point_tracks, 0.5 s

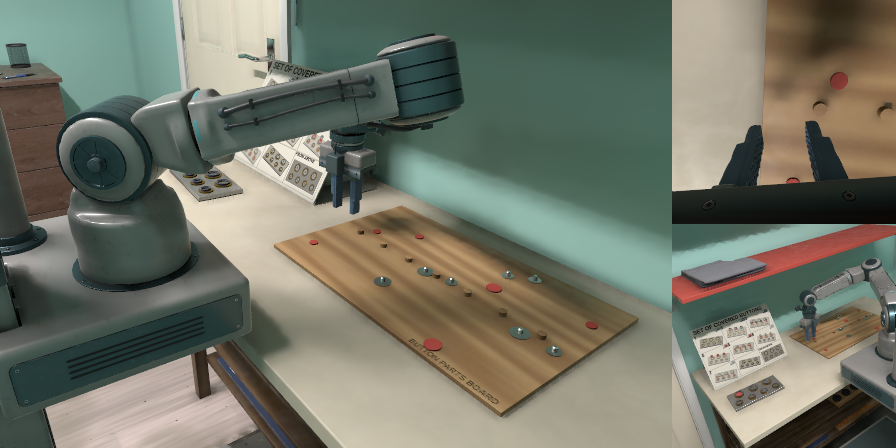R 20 -40 1078, -2 90 43, 72 31 -62, 36. Base. Camera 484, 2 -90 -43
0: (346.5, 146.3, 1.026)
1: (335.0, 199.4, 1.095)
2: (355.3, 207.3, 1.060)
base: (0.000, 0.000, 0.000)

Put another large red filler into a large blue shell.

0: (401.1, 161.7, 0.948)
1: (386.5, 217.8, 1.018)
2: (408.1, 227.7, 0.978)
